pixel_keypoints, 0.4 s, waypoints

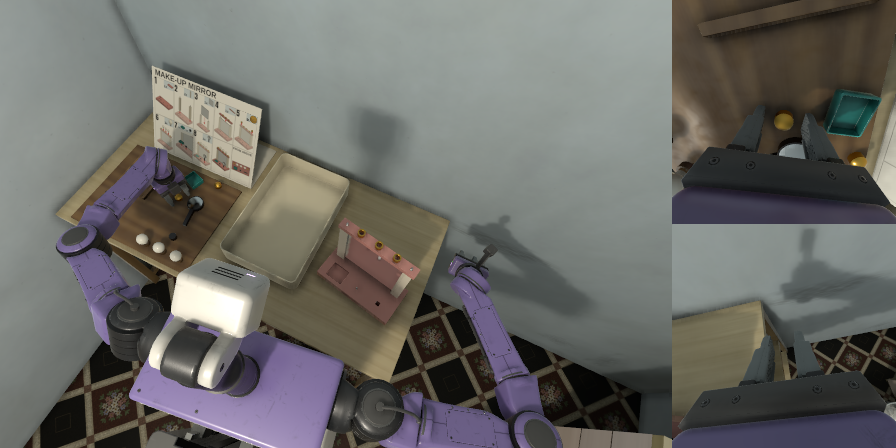R 390 104 1097, 29 -24 93, 89 43 -16, 30. L -552 -95 1286, -5 45 89, 71 -61 34, 52. Base. Camera 1935, 4 -44 -89

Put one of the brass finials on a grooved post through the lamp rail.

R630572500 L330428498347452493338461503
